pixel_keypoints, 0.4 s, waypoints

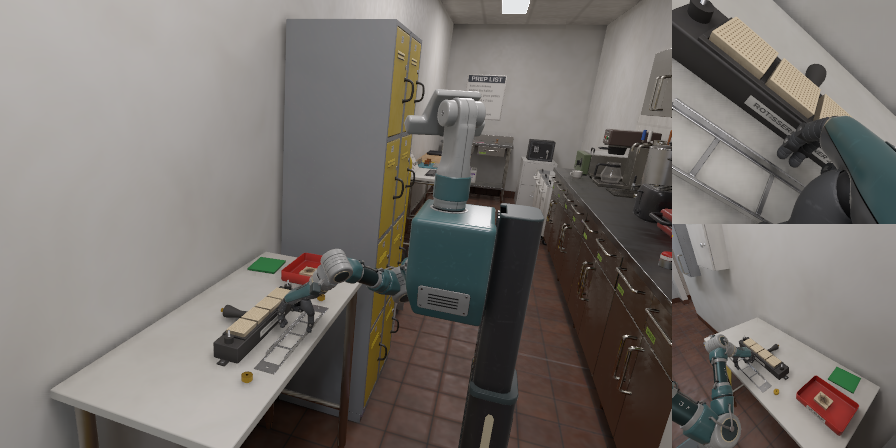R -111 286 1242, -5 95 30, -94 -15 31, 62, tips 15 9 125, 23 86 125, 6 86 125, -10 40 66, -22 39 59. Base. Camera 665, 6 -96 -28

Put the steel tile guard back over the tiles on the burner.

R461598504474661502446650504t500496500i500502500m500502500r500500500l500500500 B500500500
